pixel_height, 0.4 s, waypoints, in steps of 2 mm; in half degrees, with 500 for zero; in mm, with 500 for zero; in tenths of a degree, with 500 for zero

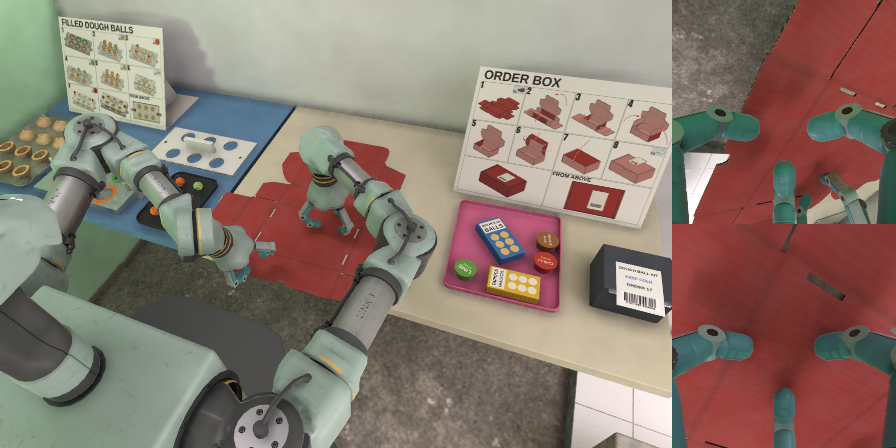R -74 774 667, 0 100 0, -36 0 -93, 51, tips 0 -34 135, 29 17 135, -29 17 135. L -251 751 558, 16 90 41, -61 -23 76, 40, tips 0 28 132, 24 -15 133, -24 -14 132. Base. Camera 1593, -6 76 65, 100 8 0

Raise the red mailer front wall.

R330226402501500500501t500500500i500500500m500500500 L257270411512496492500t500501500i500501499m500500500 B500500500
